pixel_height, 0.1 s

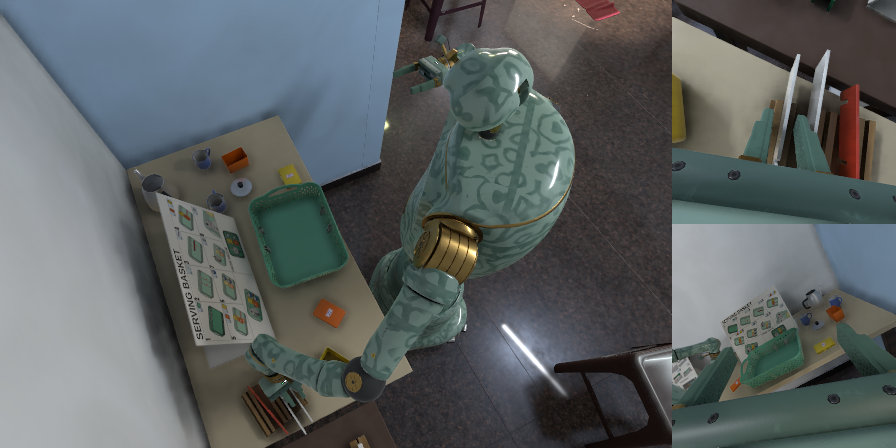R 215 979 967, -92 7 -38, -34 34 88, 110. L -107 1266 85, 34 83 -45, -79 -1 -61, 24. Base. Camera 1310, 0 90 44, 100 0 0

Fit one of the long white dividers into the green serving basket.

R404081330 L296397043500500500476 B500500500
